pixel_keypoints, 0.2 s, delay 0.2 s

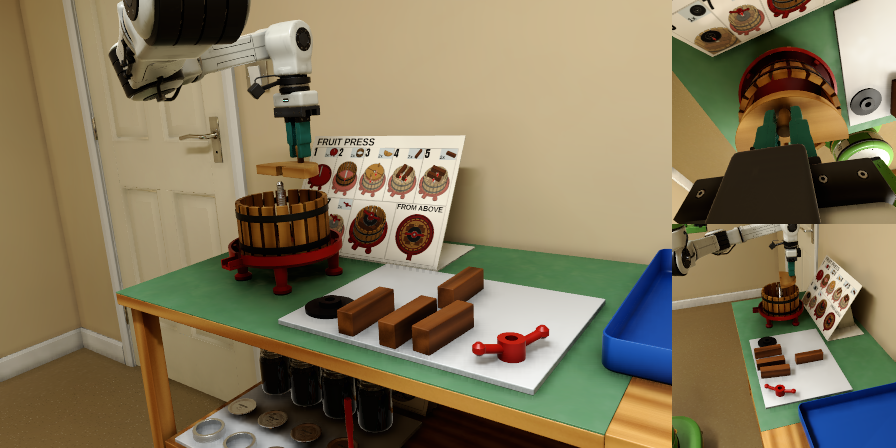R -76 -153 1200, 8 97 23, 67 12 -73, 17. Base. Camera 391, -7 -97 -24

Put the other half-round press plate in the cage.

R459322504461407499467408509
